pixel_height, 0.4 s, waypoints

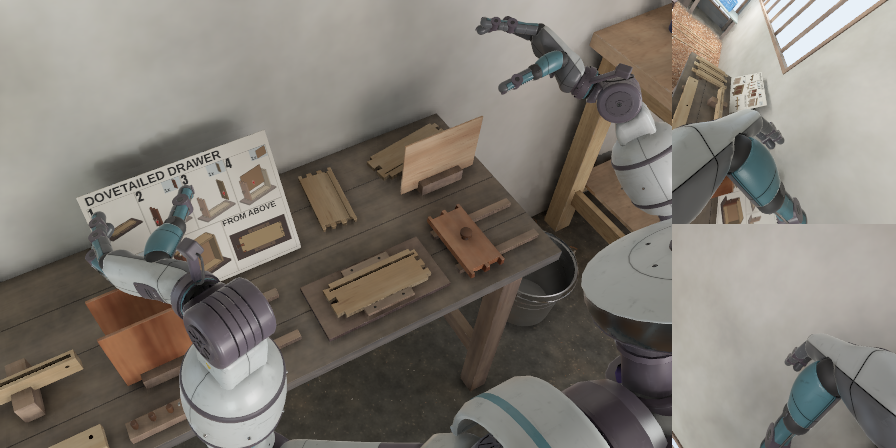R 289 797 1033, -98 -2 -18, -17 -32 93, 119, tips 21 -14 152, 30 130 154, 6 130 155. L -291 701 578, -15 11 98, 95 -27 17, 111, tips 22 8 153, 30 -123 155, 6 -125 154. Base. Camera 1266, -2 79 62, 100 3 0

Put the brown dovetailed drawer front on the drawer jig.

R497054471500500500500t500500500i500500500m500500500 L188201553472518497491t500497500i500503500m500504500 B501499500
